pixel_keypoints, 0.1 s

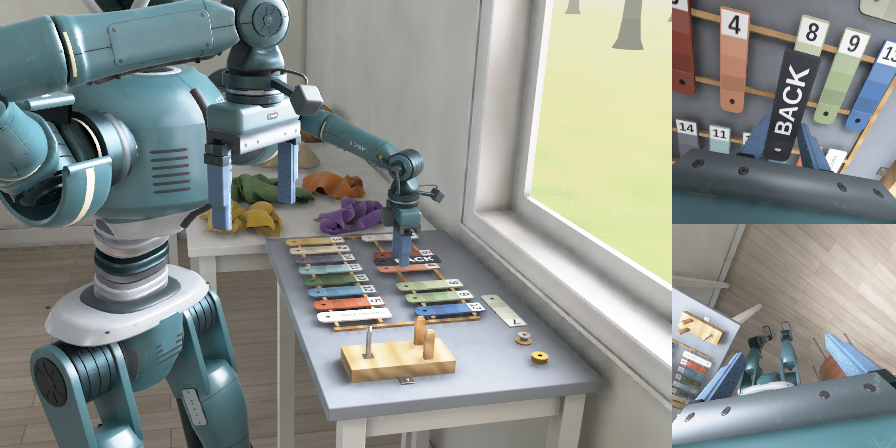R -92 -22 835, -3 94 33, -53 27 -81, 110. L 143 72 1597, -2 94 34, 21 33 -92, 39. Base. Camera 668, 3 -94 -33

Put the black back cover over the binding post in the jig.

R418315500 L565477464566564466558550463 B500500500
